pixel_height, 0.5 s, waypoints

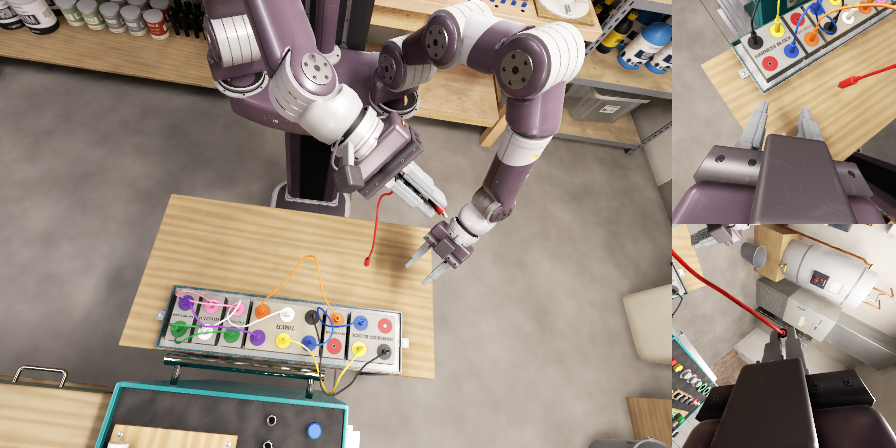R 172 386 218, 81 45 -39, 57 -75 32, 10. L 276 735 227, -47 78 -42, -66 1 75, 44. Base. Camera 873, 10 90 42, 99 -11 0

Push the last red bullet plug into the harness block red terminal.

R430201487500500500490 L418270138 B500500500
